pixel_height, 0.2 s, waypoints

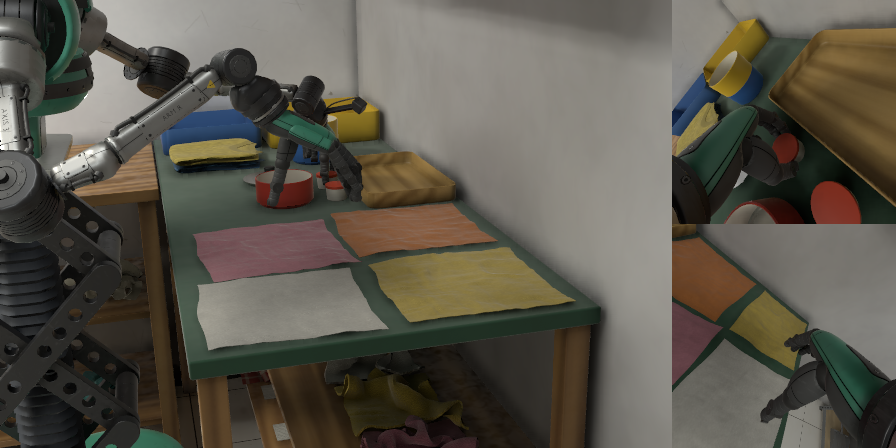R -48 364 1254, 0 100 0, 98 0 21, 96, tips 15 -12 123, 21 106 124, 4 106 125, -13 107 122, -28 104 102. L -39 505 1888, 1 100 0, -12 0 -99, 39, tips 15 -20 124, 24 -73 125, 6 -74 125, -10 -40 60, -21 -39 54. Base. Camera 533, -1 31 95, 100 4 0

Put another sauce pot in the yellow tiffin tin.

R312193170 L326171037499500501486t500489498i499505500m500505499r500499497l500500498 B500500500
